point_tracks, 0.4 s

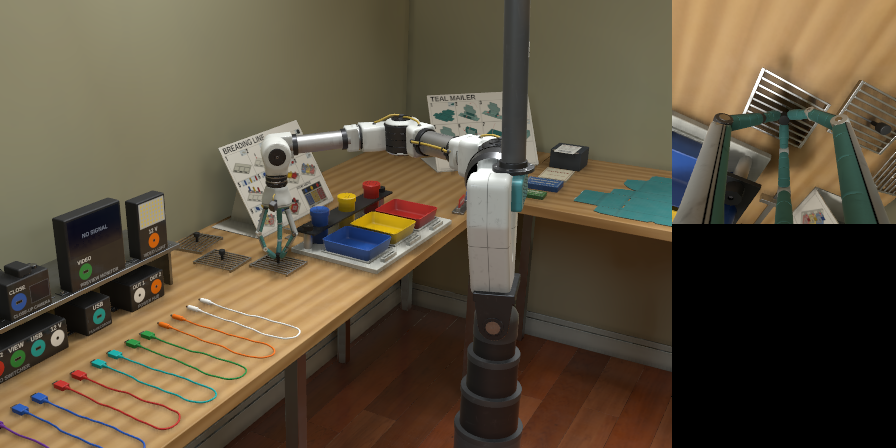R -162 84 2334, 0 94 35, -84 -20 51, 12, tips 0 -12 198, 11 6 199, -11 6 199. Base. Camera 1794, 0 -93 -35
0: (276.2, 212.6, 2.292)
1: (281.7, 254.2, 2.326)
2: (272.6, 251.8, 2.342)
3: (0.000, -0.012, 0.198)
4: (0.011, 0.006, 0.199)
5: (-0.011, 0.006, 0.199)
base: (0.000, 0.000, 0.000)

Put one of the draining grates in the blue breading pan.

0: (276.3, 212.1, 2.291)
1: (281.3, 253.6, 2.326)
2: (273.1, 251.4, 2.340)
3: (0.000, 0.004, 0.192)
4: (-0.012, -0.006, 0.189)
5: (0.012, -0.007, 0.188)
